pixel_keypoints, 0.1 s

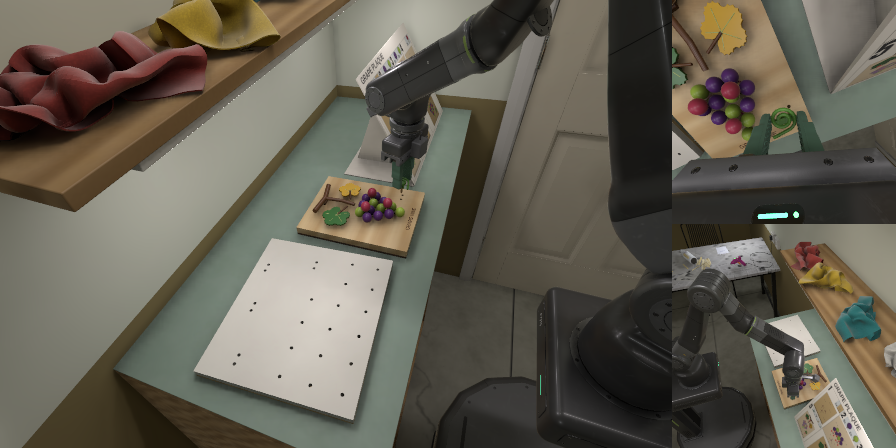R 152 -104 829, 6 72 69, 65 -56 52, 31. Base. Camera 583, -6 -72 -69

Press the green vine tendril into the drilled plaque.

R569361500563435510567428490 B500500500
